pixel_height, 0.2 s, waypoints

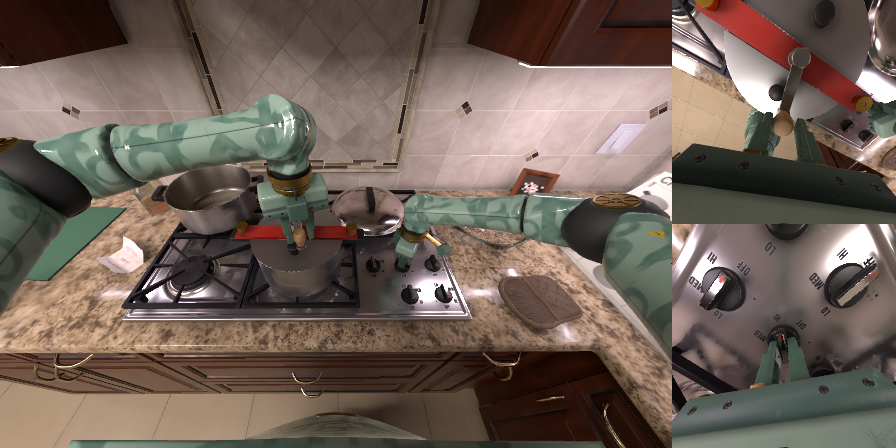R 203 561 401, 0 100 0, -51 0 -86, 13. L -73 335 306, 0 100 0, 95 0 30, 31. Base. Head 0 45. Camera 597, 0 71 71, 100 0 0

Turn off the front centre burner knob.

R402260036500500500487 L314227261500450500500 B500500500
